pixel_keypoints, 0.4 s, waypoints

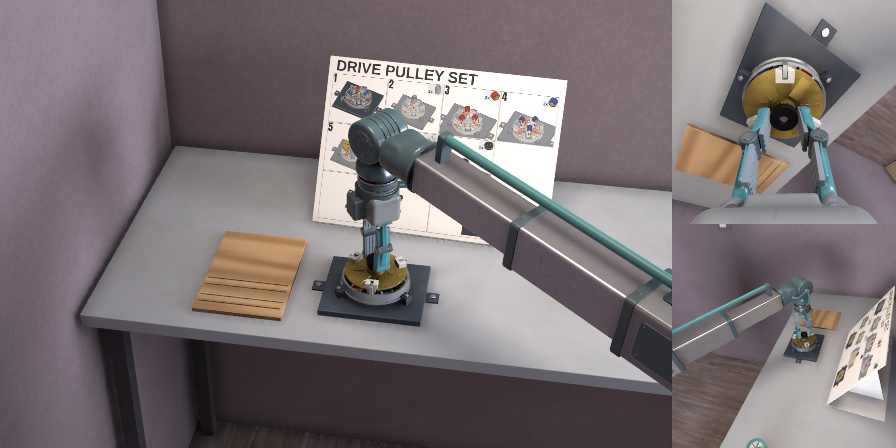R 66 52 1836, 0 81 58, 40 53 -75, 31. Base. Camera 1185, 0 -82 -58

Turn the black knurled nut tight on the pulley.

R541455500542528504536563496 B500500500
